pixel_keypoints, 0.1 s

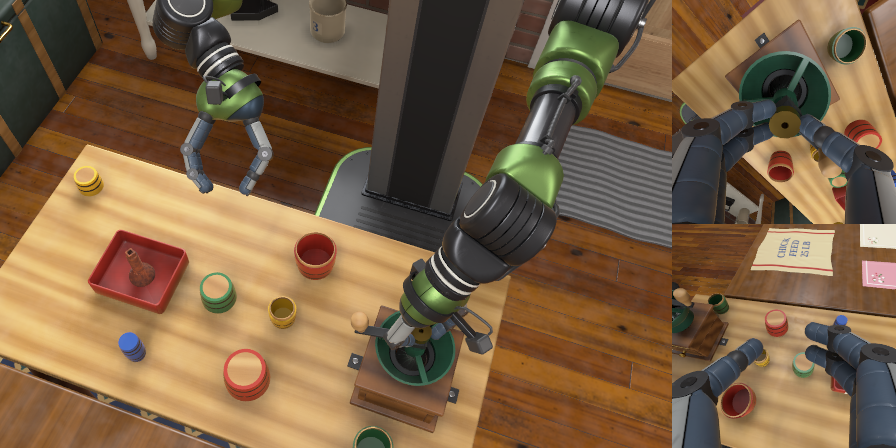R -152 -57 872, -7 99 8, -100 -7 1, 38, tips 0 -28 145, 12 27 146, -12 27 147. L 113 141 832, -3 51 86, -85 45 -29, 20, tips 0 21 144, 12 -16 145, -12 -16 145. Base. Camera 990, 3 -51 -86

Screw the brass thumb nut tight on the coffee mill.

R394307500412440500367435500t500500500i500501500m500500500 L598601501575658507593659494t500493498i500504499m500504499 B500500500
